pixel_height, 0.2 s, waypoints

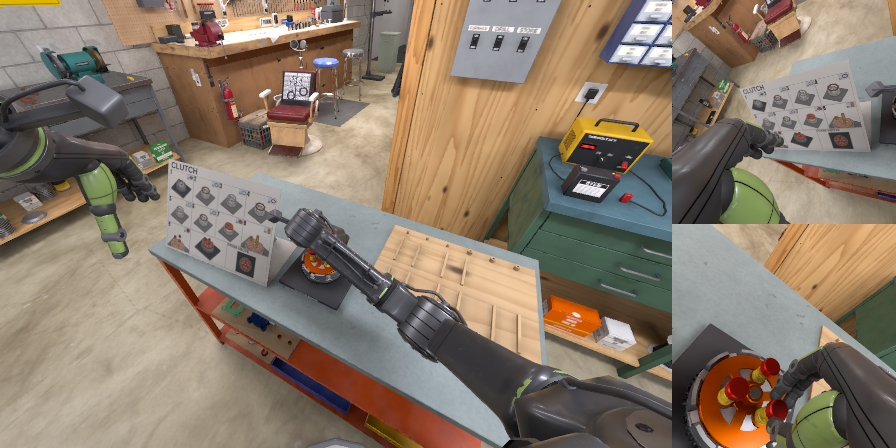R -23 543 464, -1 100 0, 51 1 86, 14, tips 14 33 124, 24 61 125, 7 62 125, -10 41 57, -22 41 52. L -277 230 264, 1 100 0, 22 0 -97, 96, tips 15 12 123, 21 -106 124, 4 -106 125, -13 -107 122, -28 -104 102. Base. Camera 656, 0 67 74, 100 0 0

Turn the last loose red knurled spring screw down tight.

R326254114500523499486t503518494i498489496m499492496r500501499l500500500 L135217426 B500500500
